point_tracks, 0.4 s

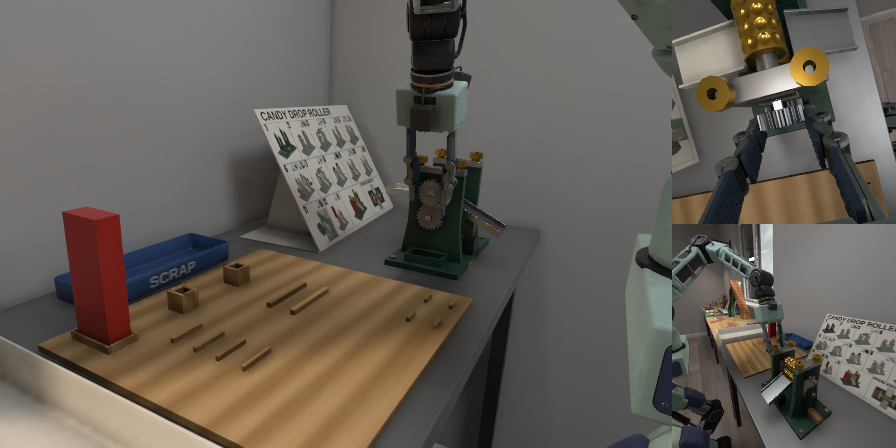R 162 -59 817, 10 82 56, 87 20 -45, 42. Base. Camera 312, 3 -96 -28
0: (430.2, 122.7, 0.750)
1: (411.9, 185.4, 0.831)
2: (446.9, 191.6, 0.803)
base: (0.000, 0.000, 0.000)

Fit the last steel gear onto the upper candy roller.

0: (432.1, 122.4, 0.758)
1: (416.9, 185.1, 0.836)
2: (445.3, 190.1, 0.813)
